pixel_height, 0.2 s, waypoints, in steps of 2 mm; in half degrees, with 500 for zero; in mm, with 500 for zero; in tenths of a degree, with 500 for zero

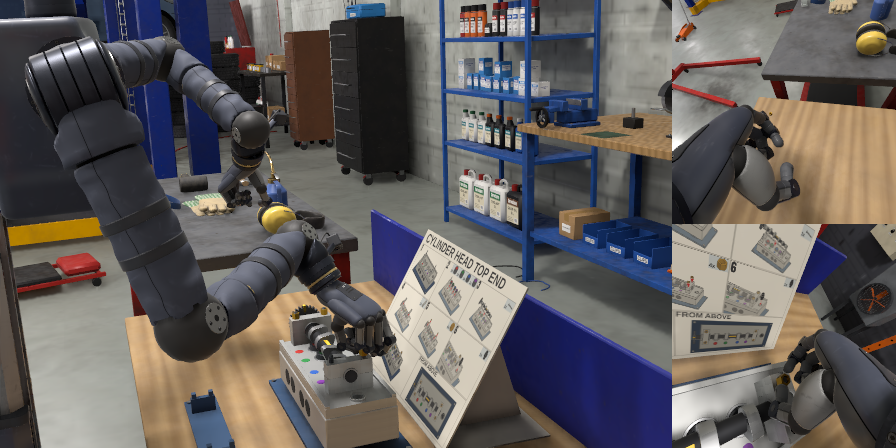R 18 526 1229, 0 100 0, 90 0 -44, 8, tips 18 31 106, 18 63 108, 6 43 73, -10 41 64, -21 39 59. L -189 358 1667, 30 92 25, 78 -8 -62, 12, tips 17 -28 106, 17 -66 108, 6 -44 74, -10 -40 66, -21 -39 59. Base. Camera 1452, -1 23 97, 100 5 0

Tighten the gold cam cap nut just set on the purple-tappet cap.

R363357463500491500501t500500500i500499500m500500500r500500502l500500500 L256207547500500500501t500501500i500499500m500500500r500500500l500500499 B500500500
